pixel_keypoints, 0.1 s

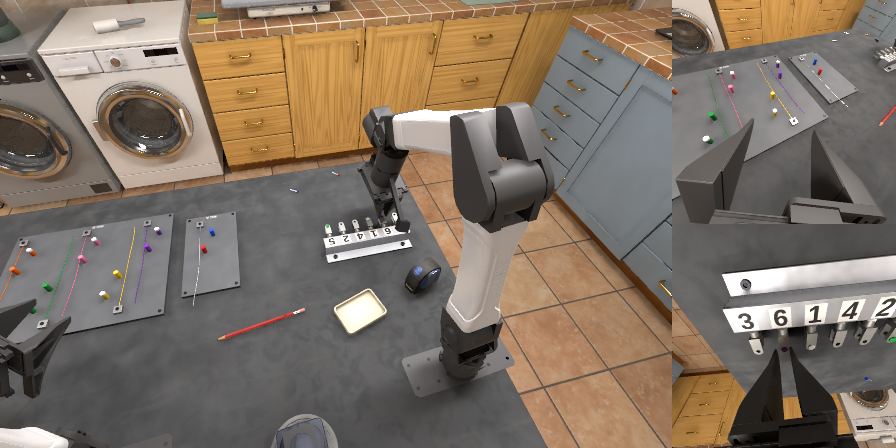R 110 -25 813, -8 43 90, -94 26 -21, 15. L -485 150 574, 29 -27 92, 92 33 -20, 75. Camera 642, 0 -65 -76

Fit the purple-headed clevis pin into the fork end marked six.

R558439491554477493537484491 L128699500
